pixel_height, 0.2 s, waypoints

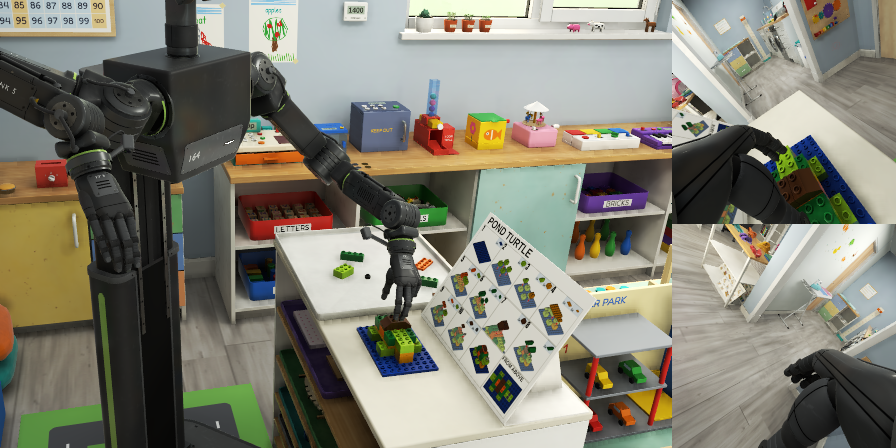R -300 489 991, -1 100 0, 63 1 -78, 81, tips 13 -10 103, 18 89 104, 3 90 105, -11 90 102, -24 88 86. L 165 810 1425, -18 98 -5, -30 0 95, 78, tips 13 6 105, 20 -84 105, 6 -84 105, -9 -34 55, -18 -33 49. Base. Camera 910, 2 40 92, 100 -5 0

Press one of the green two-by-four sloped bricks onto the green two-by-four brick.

R117248421t500500500 L385284111496464507501t500500500i500501501m500500500r500500500l500500500 B500500499
